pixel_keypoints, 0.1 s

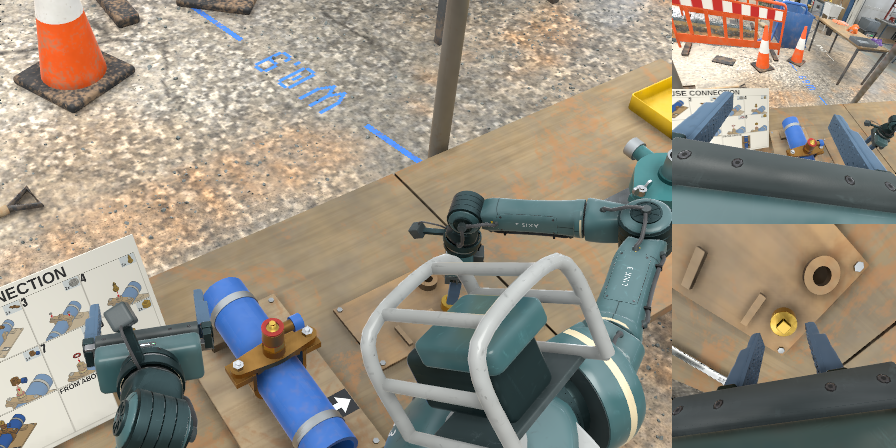R 228 124 1650, -2 69 72, 11 -71 69, 48. L -224 101 1007, -22 -46 86, 98 -13 17, 110. Base. Camera 1327, 2 -70 -71

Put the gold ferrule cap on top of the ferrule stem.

R621539507614621507614581507 B500500500
